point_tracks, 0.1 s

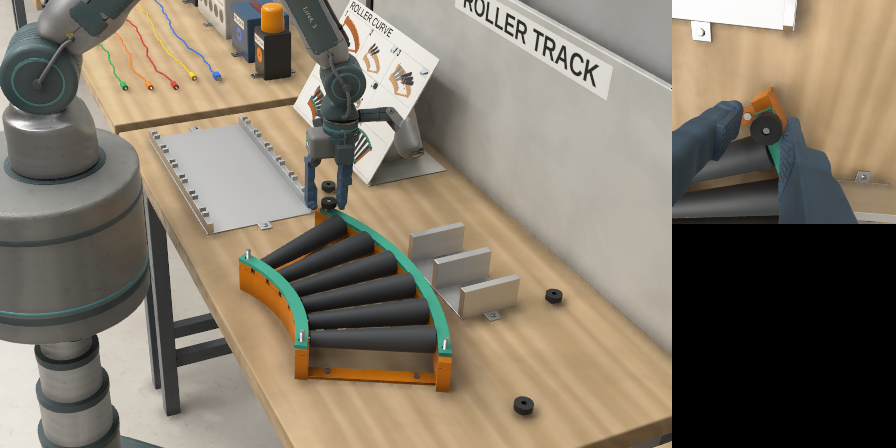R 3 -44 1794, -3 85 52, 97 -9 21, 41. Base. Camera 1838, 3 -85 -52
0: (339.0, 142.6, 1.731)
1: (320.9, 201.0, 1.787)
2: (352.2, 198.3, 1.800)
base: (0.000, 0.000, 0.000)

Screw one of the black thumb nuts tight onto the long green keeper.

0: (336.5, 140.4, 1.737)
1: (322.6, 202.4, 1.782)
2: (346.1, 192.1, 1.818)
